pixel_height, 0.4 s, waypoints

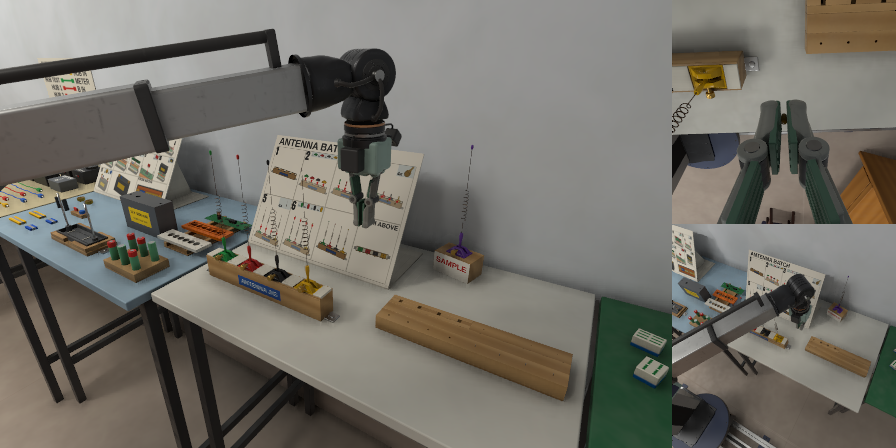R 43 263 613, 1 100 0, 83 0 -55, 4. Base. Camera 476, -1 41 91, 100 2 0

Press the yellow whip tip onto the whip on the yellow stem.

R318153317499500501496 B499500500
